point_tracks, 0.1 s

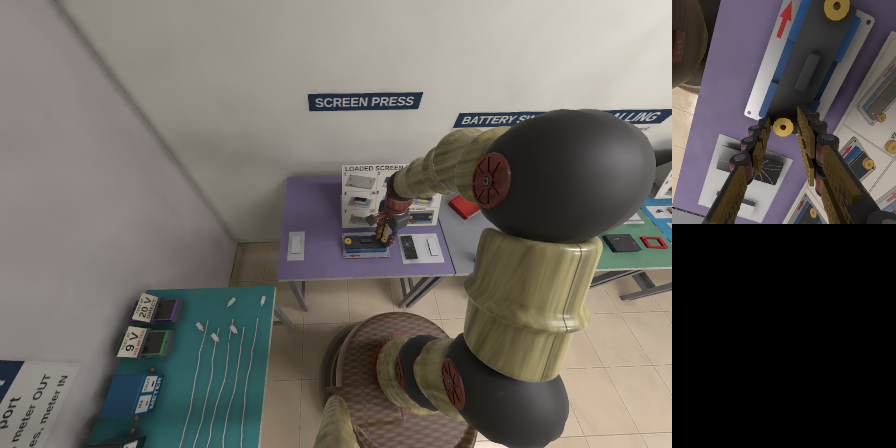R 175 49 846, 0 54 84, -45 -75 48, 33. Camera 1507, 0 -53 -85
0: (390.5, 218.2, 0.745)
1: (388.0, 242.7, 0.833)
2: (379.9, 231.1, 0.859)

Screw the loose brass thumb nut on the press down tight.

0: (390.7, 218.1, 0.746)
1: (390.6, 240.3, 0.839)
2: (377.4, 233.1, 0.855)
